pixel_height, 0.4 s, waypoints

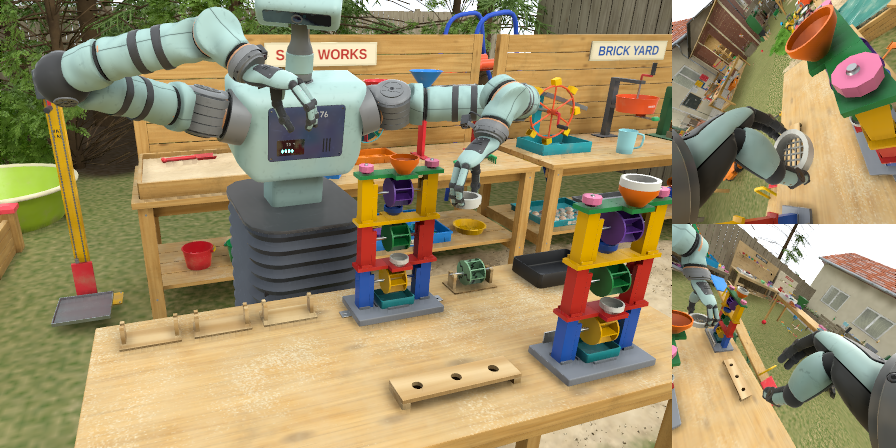R -58 159 858, 36 93 3, 72 -26 -64, 38, tips 12 14 104, 18 65 105, 3 65 105. L 251 312 945, 1 100 -1, 66 0 75, 52, tips 12 -5 105, 18 -70 105, 3 -70 105. Base. Camera 594, 0 37 93, 100 -1 0

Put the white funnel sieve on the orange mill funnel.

R299123434500500500501t499500500i500500500m500501500 L453143377500501500485t501485500i499510499m501504499 B500500500
